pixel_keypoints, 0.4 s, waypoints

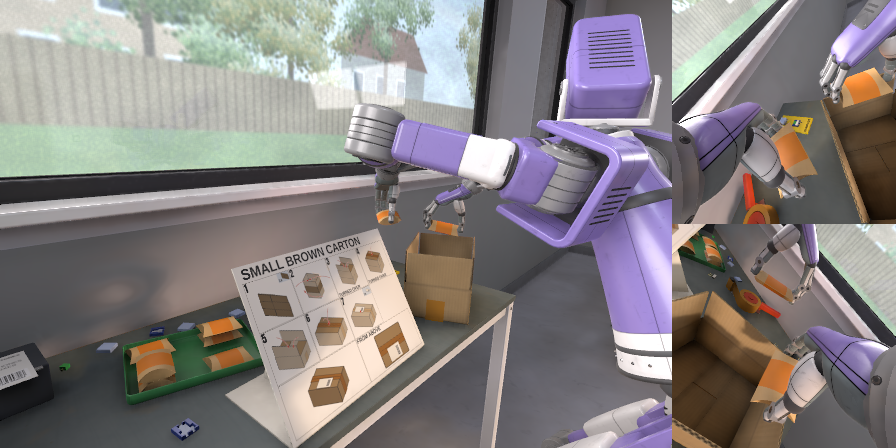R 336 8 1158, -5 94 34, -96 -14 26, 84, tips 15 -2 124, 21 97 125, 4 98 126, -12 97 122. L 155 -26 1091, -1 98 22, -4 22 -98, 85, tips 16 2 125, 21 -98 126, 4 -97 125, -13 -97 122. Base. Camera 477, 2 -98 -22

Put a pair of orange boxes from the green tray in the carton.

R605491518619547513589544517t500512501i500492501m500498500r500499500 L553424500553490507550482494t500490501i500504501m500503500r500502500 B500500500
